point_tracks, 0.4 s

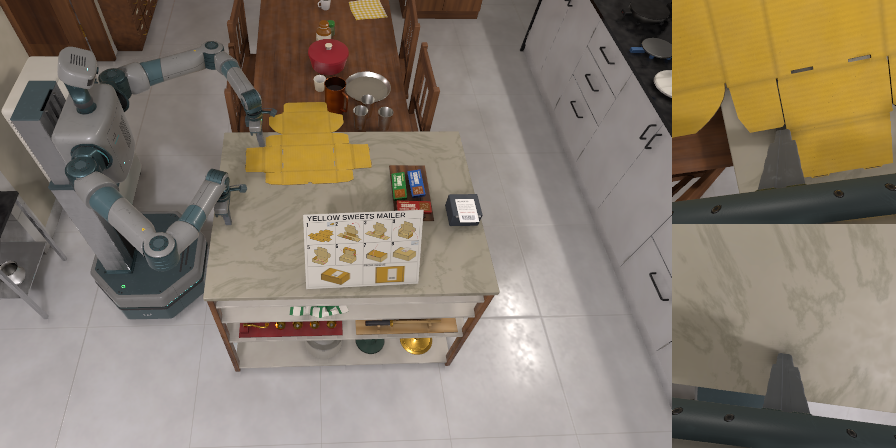R -431 -10 1976, -3 57 82, 4 82 -57, 0. L -335 -362 2226, 4 56 83, 3 83 -56, 0. Base. Camera 1637, 3 -57 -82
0: (222.6, 202.4, 1.878)
1: (227.6, 218.6, 1.982)
2: (227.2, 222.6, 1.970)
10: (256.1, 123.4, 2.127)
11: (260.6, 144.4, 2.220)
12: (260.8, 141.2, 2.232)
base: (0.000, 0.000, 0.000)

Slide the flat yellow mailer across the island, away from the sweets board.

0: (215.8, 199.5, 1.885)
1: (221.0, 215.7, 1.989)
2: (220.5, 219.8, 1.977)
10: (261.2, 124.5, 2.124)
11: (266.8, 145.6, 2.216)
12: (267.0, 142.4, 2.228)
